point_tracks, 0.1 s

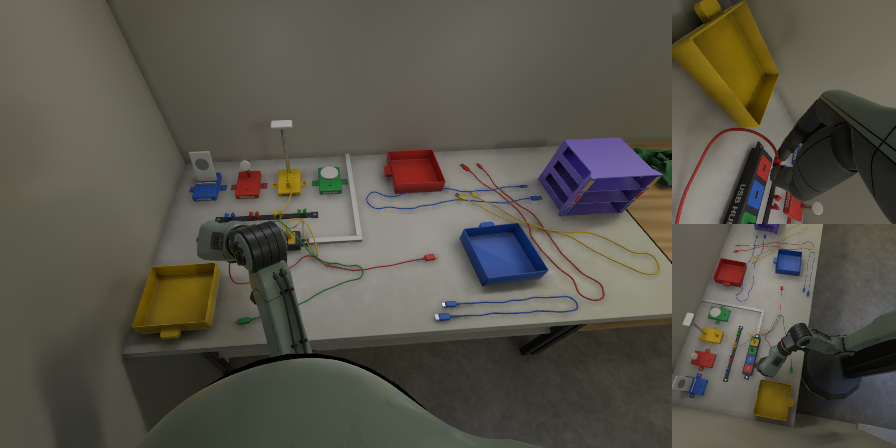R -242 55 749, 3 5 100, -100 -9 3, 0, tips 19 42 147, 22 70 149, 8 54 75, -14 52 67. Base. Head -17 51. Camera 720, 0 -62 -78
0: (212.8, 247.6, 0.629)
1: (237.9, 246.5, 0.749)
2: (229.4, 245.7, 0.749)
3: (0.019, 0.042, 0.147)
4: (0.022, 0.070, 0.149)
5: (0.008, 0.054, 0.075)
6: (-0.014, 0.052, 0.067)
base: (0.000, 0.000, 0.000)
head: (-0.298, 0.899)

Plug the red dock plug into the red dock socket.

0: (210.7, 242.5, 0.642)
1: (229.2, 239.4, 0.762)
2: (220.7, 239.9, 0.760)
3: (0.020, 0.053, 0.144)
4: (0.024, 0.058, 0.145)
5: (0.008, 0.054, 0.076)
head: (-0.295, 0.898)
